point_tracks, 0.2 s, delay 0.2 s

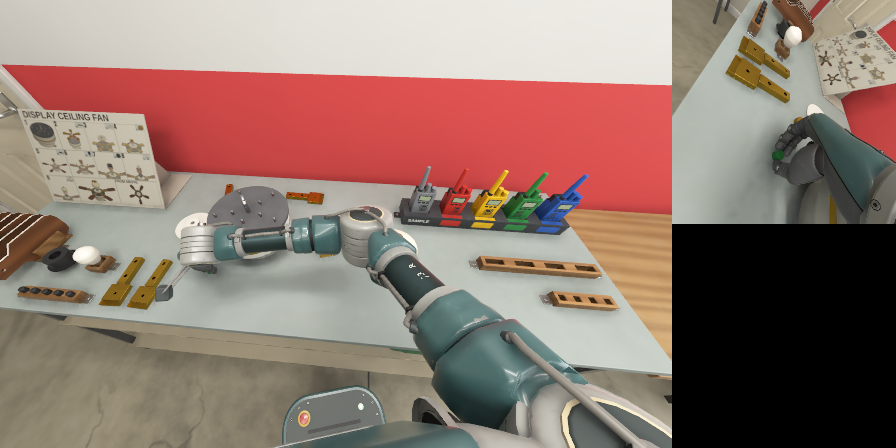R -353 124 623, 5 53 84, -90 -34 27, 13, tips 15 34 125, 24 63 126, 6 60 126, -10 40 66, -21 39 59. Base. Head -9 50. Camera 1375, 0 -64 -77
0: (180.9, 248.6, 0.522)
1: (212.7, 269.8, 0.619)
2: (203.8, 265.1, 0.628)
3: (0.015, 0.034, 0.125)
4: (0.024, 0.063, 0.126)
5: (0.006, 0.060, 0.126)
6: (-0.010, 0.040, 0.066)
7: (-0.021, 0.039, 0.059)
base: (0.000, 0.000, 0.000)
head: (-0.161, 0.874)

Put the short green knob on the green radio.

0: (181.7, 249.6, 0.524)
1: (211.8, 269.6, 0.622)
2: (206.5, 266.9, 0.628)
3: (0.015, 0.037, 0.124)
4: (0.024, 0.057, 0.125)
5: (0.006, 0.054, 0.125)
